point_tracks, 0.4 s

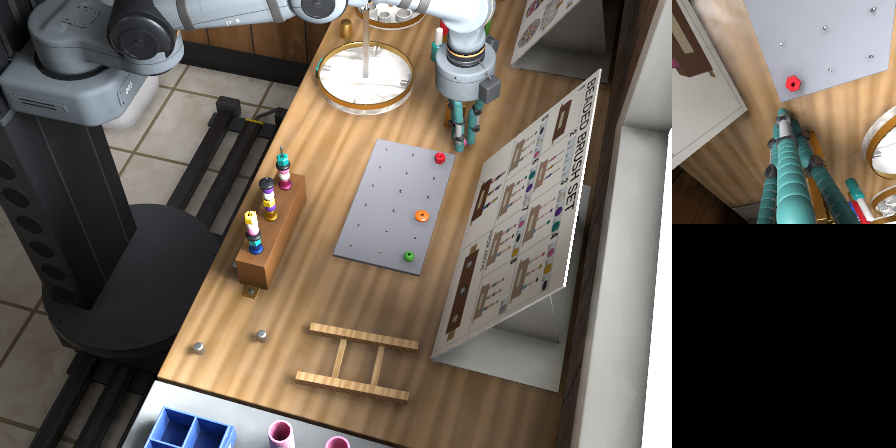R 233 -157 1530, 9 62 78, -99 15 -1, 17. Base. Camera 1122, -2 -62 -78
0: (463.1, 89.4, 1.437)
1: (471.0, 136.5, 1.530)
2: (451.3, 139.5, 1.530)
base: (0.000, 0.000, 0.000)

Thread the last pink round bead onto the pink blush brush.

0: (463.1, 85.3, 1.428)
1: (470.3, 133.1, 1.522)
2: (452.1, 135.9, 1.522)
